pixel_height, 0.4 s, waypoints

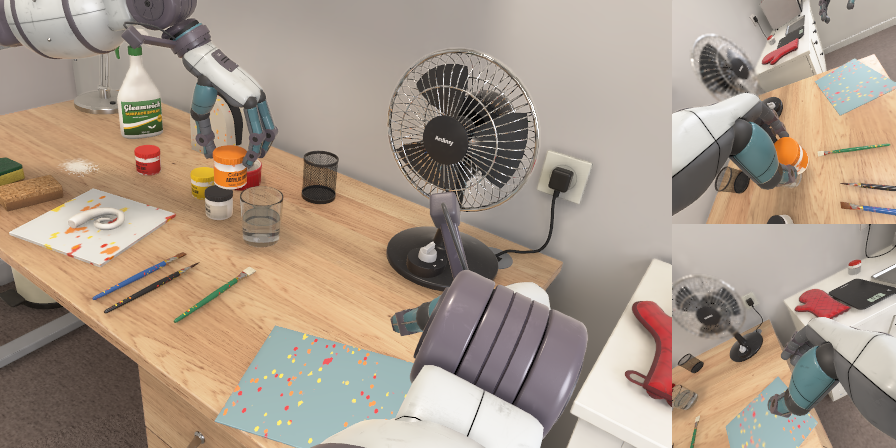R 143 376 474, -35 64 69, 93 13 35, 70, tips 22 13 154, 30 103 155, 6 103 155. L -142 385 887, -1 100 1, -98 -1 20, 46, tips 21 -23 153, 30 -91 155, 5 -87 154. Camera 594, 4 50 87, 100 -8 0

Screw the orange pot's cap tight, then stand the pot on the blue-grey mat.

R421313213514495505501t500500500i500501500m500500500 L246162218500463499485t505463490i499526493m501512496
